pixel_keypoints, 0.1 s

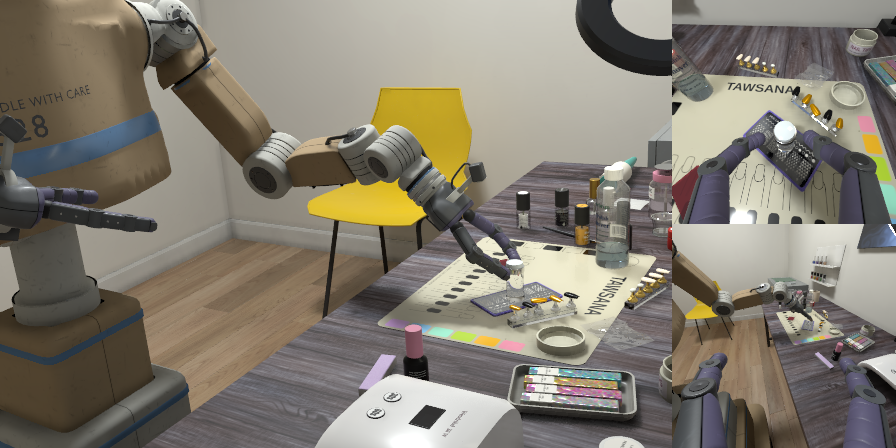R -252 -16 883, 74 7 67, 64 23 -73, 126, tips 0 -74 146, 0 74 147. L 252 58 1153, 71 70 -11, -44 31 -84, 43, tips 0 30 146, 0 -29 147. Camera 496, -9 -95 -31

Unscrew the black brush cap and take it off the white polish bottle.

R170464500 L598449507650542505662520508t500501500i500499500
